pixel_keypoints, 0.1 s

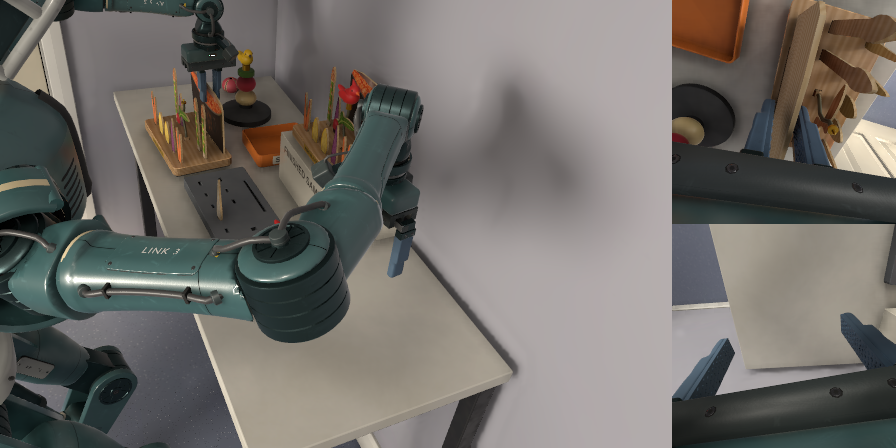R 48 27 855, -10 78 62, -56 -56 61, 110. L -293 -299 1381, -10 78 62, -86 24 -45, 20. Base. Camera 783, 10 -78 -62

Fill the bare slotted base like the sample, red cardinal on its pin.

L372220491 B500500500
